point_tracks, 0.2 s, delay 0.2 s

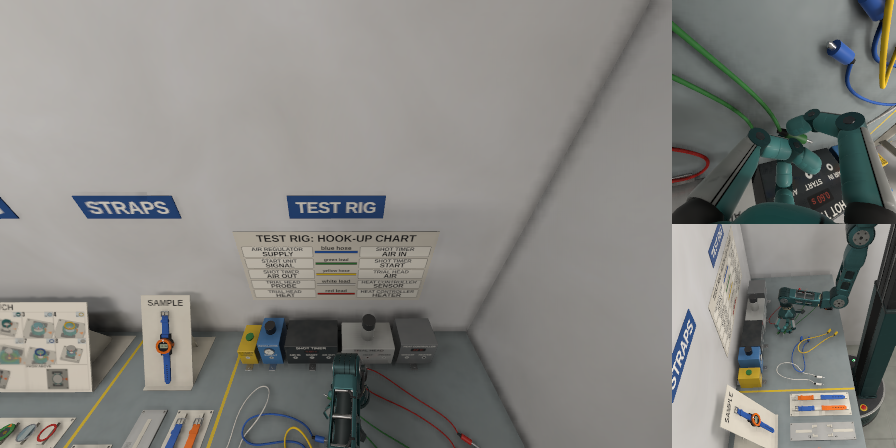R -5 557 703, -41 69 59, -87 -49 -3, 20, tips 0 30 106, 11 6 134, -11 7 134. Base. Head 0 33. Camera 1668, 0 -84 -55
0: (350.9, 390.9, 0.632)
1: (339.1, 403.4, 0.704)
2: (327.9, 397.5, 0.702)
3: (0.000, 0.030, 0.106)
4: (0.011, 0.006, 0.134)
5: (-0.011, 0.007, 0.134)
base: (0.000, 0.000, 0.000)
head: (-0.001, 0.579)

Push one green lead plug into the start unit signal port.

0: (340.9, 393.6, 0.599)
1: (323.1, 394.6, 0.684)
2: (316.8, 389.7, 0.682)
4: (-0.005, -0.003, 0.119)
5: (0.004, -0.002, 0.119)
